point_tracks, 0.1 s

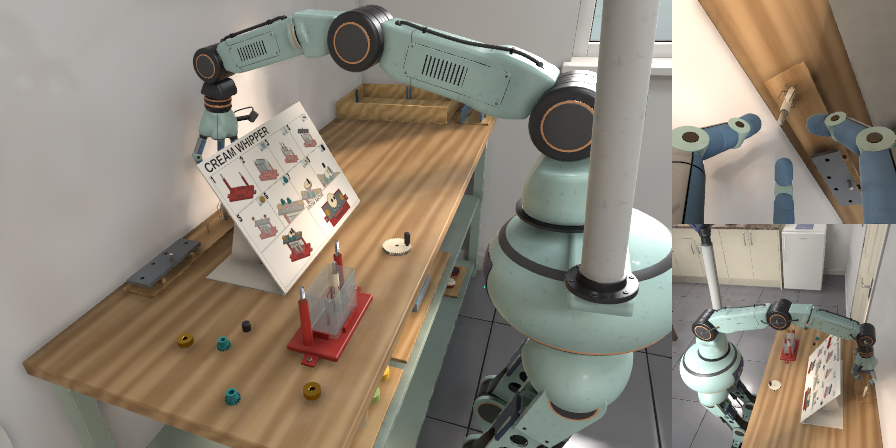R -279 -137 1206, -10 82 56, 13 57 -81, 47, tips 0 -32 147, 27 16 146, -27 16 146. Base. Camera 1421, -7 -87 -49
0: (217.6, 119.3, 1.138)
1: (220.0, 159.5, 1.233)
2: (218.4, 172.9, 1.179)
3: (0.000, -0.032, 0.147)
4: (0.027, 0.016, 0.146)
5: (-0.027, 0.016, 0.146)
base: (0.000, 0.000, 0.000)

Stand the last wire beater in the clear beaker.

0: (218.4, 122.1, 1.142)
1: (220.6, 161.8, 1.237)
2: (219.0, 175.4, 1.182)
